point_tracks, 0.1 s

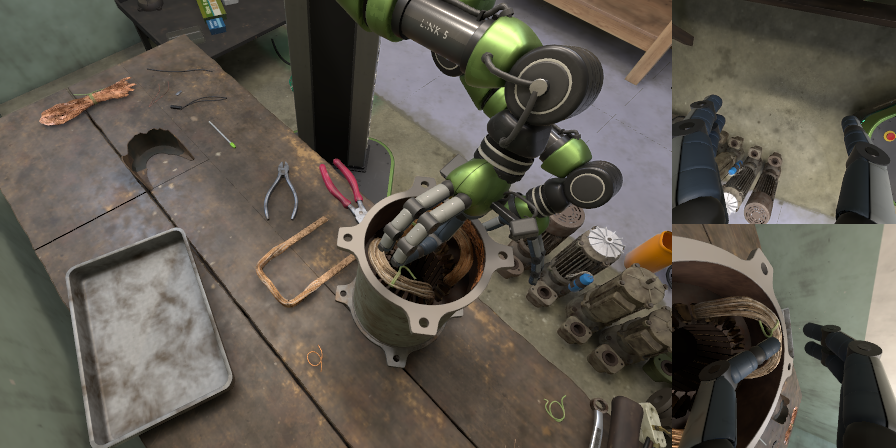R 81 36 457, -73 68 8, -39 -31 -87, 26, tips 0 -13 141, 12 29 147, -12 30 146. L 355 73 814, -12 78 62, -77 -47 43, 126, tips 0 75 145, 12 -74 147, -12 -74 147. Camera 1403, 1 -50 -87
0: (478.1, 184.4, 0.447)
1: (406.8, 257.4, 0.477)
2: (397.8, 248.2, 0.437)
3: (0.000, -0.013, 0.141)
4: (0.012, 0.029, 0.147)
5: (-0.012, 0.030, 0.146)
10: (524.6, 212.5, 0.740)
11: (469.0, 240.3, 0.846)
12: (534.4, 274.7, 0.783)
13: (0.000, 0.075, 0.145)
14: (0.012, -0.074, 0.147)
15: (-0.012, -0.074, 0.147)

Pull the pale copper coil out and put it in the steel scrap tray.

0: (463.8, 197.7, 0.458)
1: (394.6, 267.7, 0.489)
2: (384.7, 259.7, 0.448)
3: (0.000, -0.018, 0.146)
4: (0.012, 0.024, 0.147)
5: (-0.012, 0.026, 0.146)
10: (524.6, 213.1, 0.740)
11: (469.0, 240.7, 0.846)
12: (534.3, 275.3, 0.783)
